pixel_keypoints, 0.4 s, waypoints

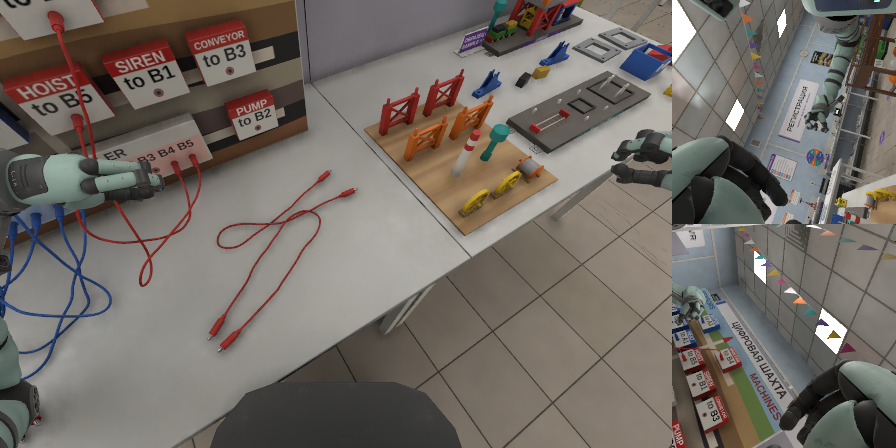R 308 -71 325, -67 -20 71, -62 -39 -69, 7, tips 15 26 91, 15 53 92, 5 36 62. L -196 -39 323, 63 -3 78, -76 18 62, 7, tips 15 -26 90, 15 -54 91, 6 -37 63. Base. Head 0 46. Camera 501, 0 -52 -85

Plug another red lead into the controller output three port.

R907414502770415506771393496t500500500i500500500m500500501 L360380745431427700447431712t500500500i500500500m500500500 B500500500 E500500
